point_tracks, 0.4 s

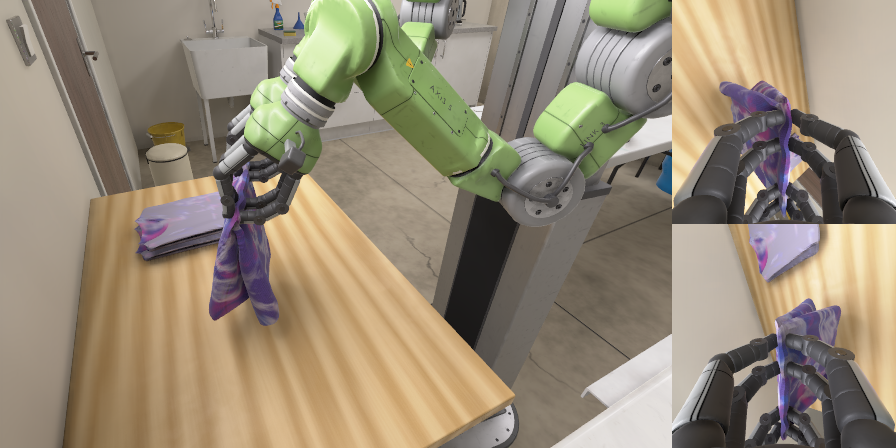R -143 -90 585, -58 71 39, 80 42 43, 3, tips 18 -11 145, 18 8 144, -18 8 143, -18 -10 145. L -128 -23 488, -58 71 40, -80 -42 -42, 2, tips 19 12 145, 18 -6 143, -18 -8 144, -18 10 144. Base. Camera 518, 1 -82 -57
0: (284.8, 103.4, 0.537)
1: (238.6, 163.1, 0.580)
2: (251.6, 170.0, 0.590)
3: (0.018, -0.011, 0.145)
4: (0.018, 0.008, 0.144)
5: (-0.018, 0.008, 0.143)
6: (-0.018, -0.010, 0.145)
10: (286.8, 133.0, 0.440)
11: (231.7, 202.1, 0.483)
12: (246.5, 209.3, 0.492)
13: (0.019, 0.012, 0.145)
14: (0.018, -0.006, 0.143)
15: (-0.018, -0.008, 0.144)
16: (-0.018, 0.010, 0.144)
base: (0.000, 0.000, 0.000)

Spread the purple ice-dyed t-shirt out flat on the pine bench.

0: (270.6, 100.7, 0.532)
1: (231.7, 164.9, 0.580)
2: (243.6, 170.1, 0.588)
3: (0.018, 0.011, 0.132)
4: (0.018, -0.023, 0.124)
5: (-0.018, -0.022, 0.124)
6: (-0.018, 0.023, 0.124)
10: (270.7, 130.0, 0.436)
11: (224.0, 204.2, 0.483)
12: (238.4, 209.8, 0.491)
13: (0.018, -0.011, 0.132)
14: (0.018, 0.023, 0.124)
15: (-0.018, 0.024, 0.124)
16: (-0.018, -0.023, 0.124)
